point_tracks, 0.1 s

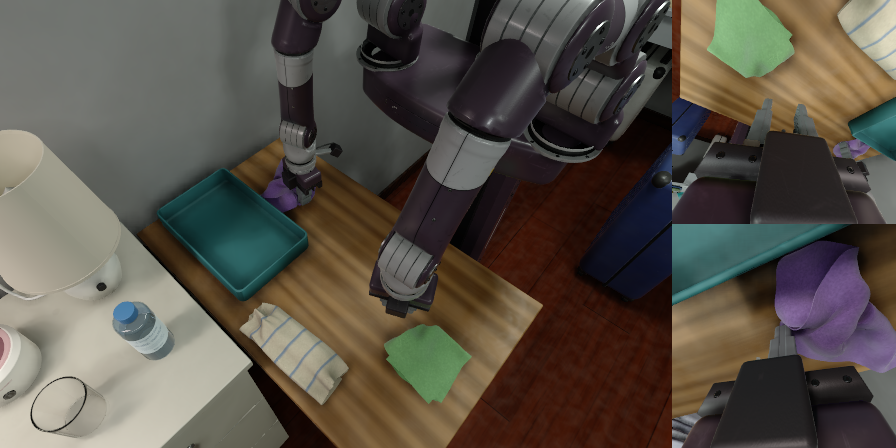R -79 -65 1020, 0 58 82, -60 -65 46, 0. L 111 134 706, 8 42 90, -95 -24 20, 34. Base. Camera 790, -2 -60 -80
0: (300.4, 164.5, 0.922)
1: (305.9, 199.9, 1.015)
2: (301.4, 195.0, 1.024)
10: (402.8, 279.6, 0.598)
11: (383.3, 295.4, 0.712)
12: (413.3, 303.9, 0.701)
base: (0.000, 0.000, 0.000)

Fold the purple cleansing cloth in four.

0: (303.4, 166.8, 0.919)
1: (309.0, 202.4, 1.012)
2: (304.2, 197.2, 1.022)
10: (402.6, 279.8, 0.598)
11: (383.2, 295.6, 0.712)
12: (413.2, 304.1, 0.701)
